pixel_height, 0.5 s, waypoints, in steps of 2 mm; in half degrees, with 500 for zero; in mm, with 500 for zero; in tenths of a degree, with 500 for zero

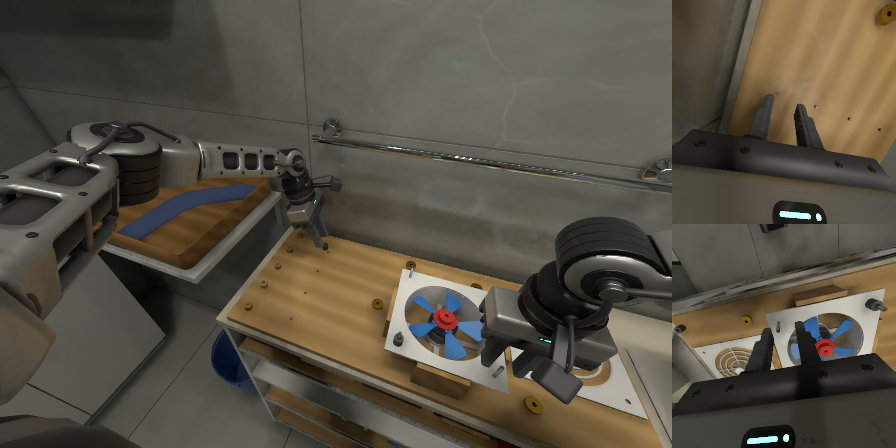R 235 377 156, 0 100 0, -94 0 35, 30. L -39 445 488, 31 95 -8, -23 -1 -97, 30. Base. Camera 1322, 0 63 77, 100 0 0

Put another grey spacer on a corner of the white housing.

R596407457499500500500 L322237430500500497500
